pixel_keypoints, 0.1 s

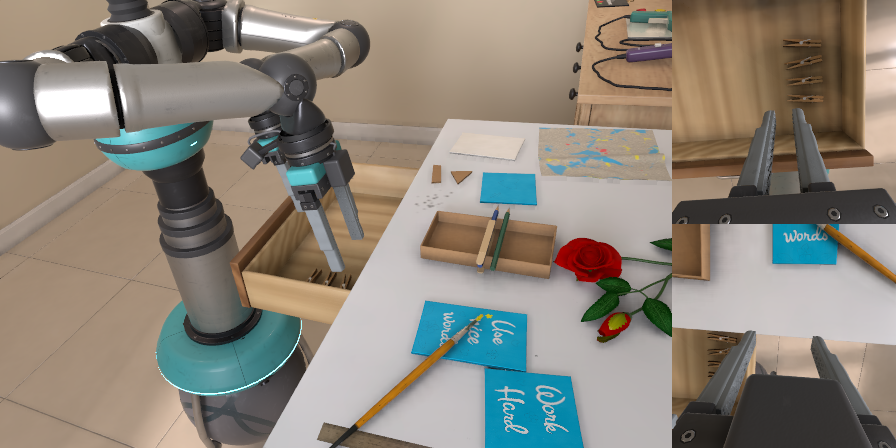R 14 30 702, 31 83 47, -39 56 -73, 60. L -58 -42 943, 33 83 45, -38 55 -74, 18. Camera 642, -12 -82 -55

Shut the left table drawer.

R480415500 L418377516434473521443457521
